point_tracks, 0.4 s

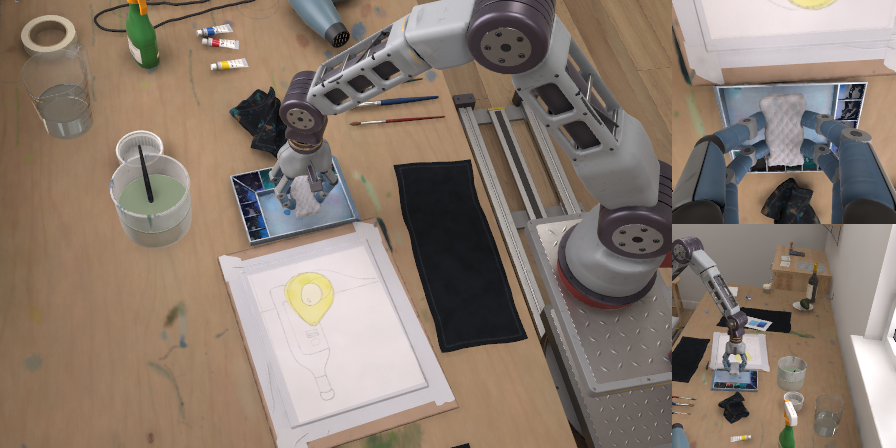R -62 -59 1589, -6 55 83, -95 21 -21, 33, tips 18 -25 147, 18 24 146, -18 25 146, -18 -24 146. Camera 1355, 6 -55 -83
0: (303.8, 151.5, 1.490)
1: (315.4, 188.6, 1.595)
2: (288.1, 194.5, 1.584)
3: (0.018, -0.025, 0.147)
4: (0.018, 0.024, 0.146)
5: (-0.018, 0.025, 0.146)
6: (-0.018, -0.024, 0.146)

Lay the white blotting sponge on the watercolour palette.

0: (306.0, 156.0, 1.505)
1: (313.6, 193.3, 1.609)
2: (294.1, 197.5, 1.601)
3: (0.018, -0.022, 0.145)
4: (0.018, 0.021, 0.145)
5: (-0.018, 0.021, 0.145)
6: (-0.018, -0.020, 0.145)
